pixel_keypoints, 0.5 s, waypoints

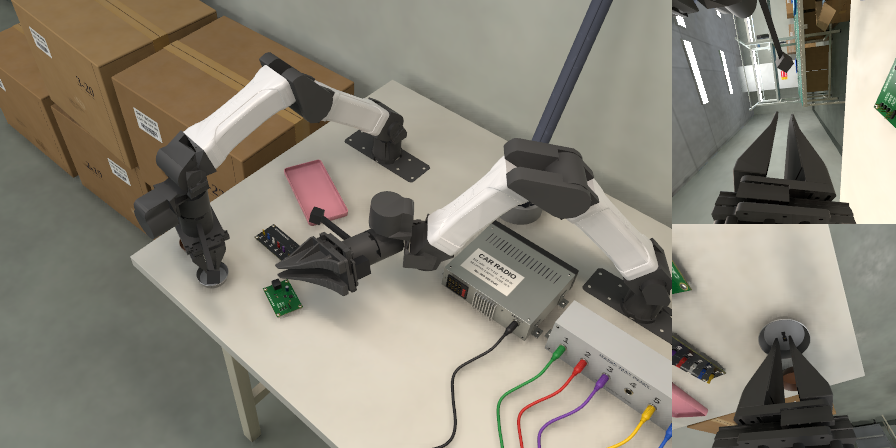R -230 86 1242, -4 59 80, -89 35 -30, 14. L -87 75 1107, -85 37 -37, 14 85 51, 16. Camera 995, -1 -67 -74

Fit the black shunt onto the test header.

R369507497383562495373568498 L508525500449578500445552500
